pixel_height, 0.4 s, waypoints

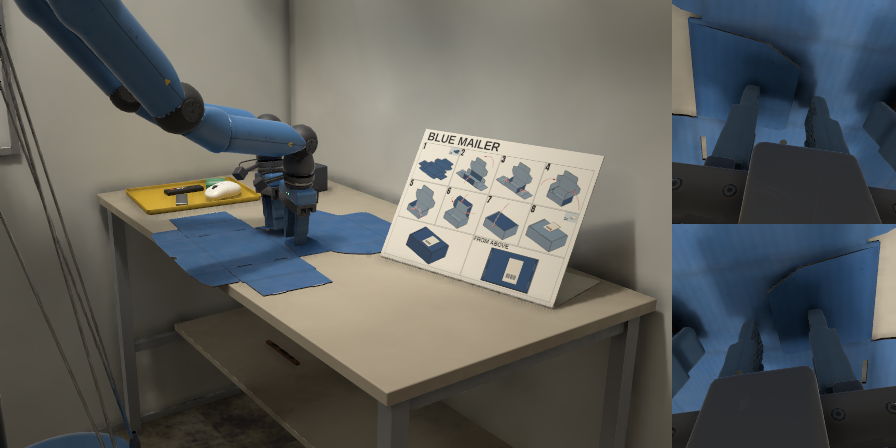R -94 547 1697, -7 99 11, 48 13 -87, 40. L -147 546 1791, 6 99 -12, 48 -14 -87, 40. Base. Camera 574, 0 29 96, 100 0 0

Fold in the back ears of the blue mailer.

R295237022501500499500 L274225021500500500500 B500500500
